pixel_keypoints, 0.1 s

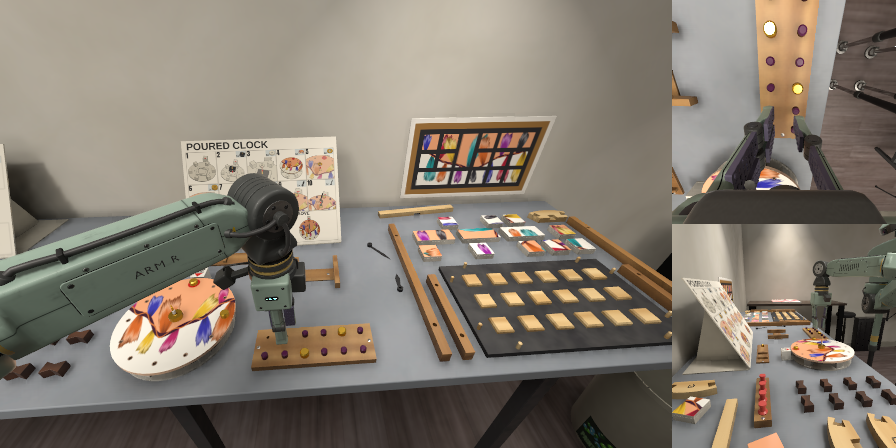R -95 181 487, -1 83 56, 10 56 -82, 25. Base. Camera 1363, 0 -83 -55

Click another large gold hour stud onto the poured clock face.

R457593489463649490463683488 B500500500
